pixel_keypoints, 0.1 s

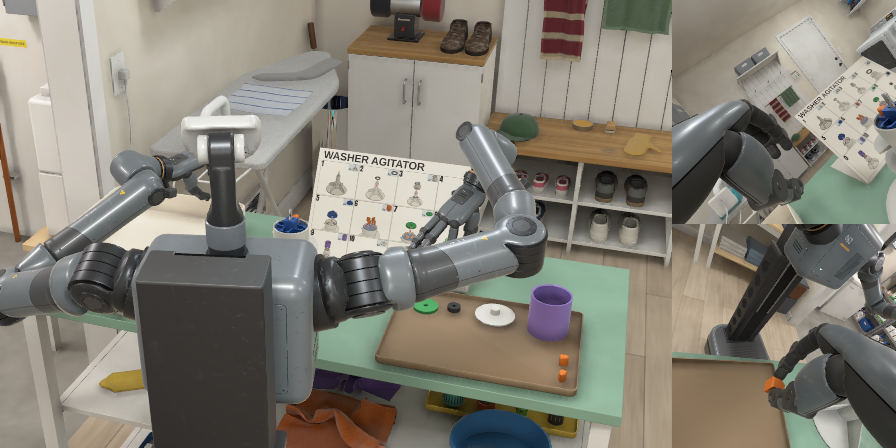R 256 57 1909, -2 89 45, -78 26 -56, 54, tips 19 37 124, 25 62 123, 6 153 101, -22 144 97. L -277 -86 2045, 39 52 76, -55 79 -26, 36, tips 17 -20 123, 26 -73 124, 6 -73 124, -15 -73 121. Base. Camera 1161, 1 -89 -46

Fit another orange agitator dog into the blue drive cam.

R604439504609510502589521506t501507498i500494498r500500500 L349396500t500500500i500500500m500500500r500501500 B500500500
